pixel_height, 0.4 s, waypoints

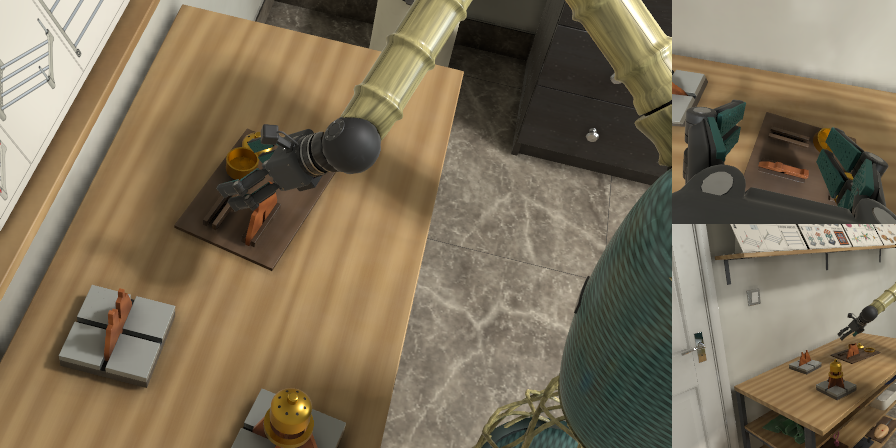R 0 1314 1171, -67 69 29, 40 1 92, 99. Base. Camera 1473, 9 77 63, 99 -11 0

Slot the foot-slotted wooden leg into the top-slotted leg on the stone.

R257166149500503499500 B500500500
